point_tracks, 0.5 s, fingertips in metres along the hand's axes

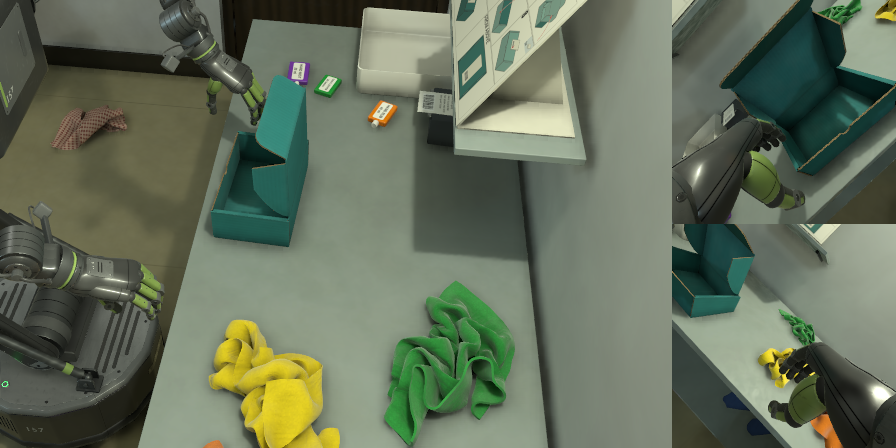R -332 129 1311, 13 63 77, 97 -23 3, 42, tips 15 18 124, 21 75 125, 4 75 125, -12 76 122, -28 77 109. L -215 -232 1683, -4 67 74, -96 -23 16, 77, tips 15 -1 124, 21 -93 125, 4 -93 126, -12 -93 121, -27 -94 107. Base. Camera 2028, 4 -67 -74
0: (107.4, 258.2, 1.219)
1: (114.3, 306.2, 1.310)
2: (151.1, 297.3, 1.312)
3 thumb: (0.015, 0.018, 0.124)
4 index: (0.021, 0.075, 0.125)
5 middle: (0.004, 0.075, 0.125)
6 ring: (-0.012, 0.076, 0.122)
7 little: (-0.028, 0.077, 0.109)
10: (229.3, 66.1, 1.594)
11: (211.2, 108.0, 1.691)
12: (254.8, 117.5, 1.675)
13 thumb: (0.015, -0.001, 0.124)
14 index: (0.021, -0.093, 0.125)
15 middle: (0.004, -0.093, 0.126)
16 ring: (-0.012, -0.093, 0.121)
17 little: (-0.027, -0.094, 0.107)
base: (0.000, 0.000, 0.000)

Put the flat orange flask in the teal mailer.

0: (107.1, 258.5, 1.219)
1: (113.6, 307.1, 1.310)
2: (150.2, 298.4, 1.312)
7 little: (-0.027, 0.077, 0.109)
10: (266.4, 46.5, 1.647)
11: (247.6, 86.9, 1.746)
12: (288.5, 98.6, 1.724)
13 thumb: (0.015, 0.000, 0.124)
16 ring: (-0.012, -0.092, 0.121)
17 little: (-0.028, -0.094, 0.107)
